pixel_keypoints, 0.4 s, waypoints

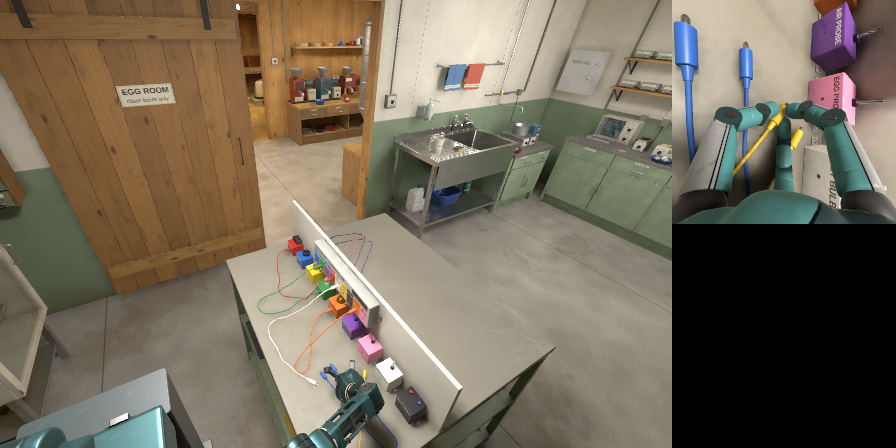R 56 533 1117, 10 3 100, 91 -41 -8, 11, tips 0 -15 152, 10 5 150, -13 7 151. Base. Camera 1943, 3 -83 -56

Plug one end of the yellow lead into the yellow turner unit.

R513739494513717494517713495t500502499i500500499m503498499 B500500500
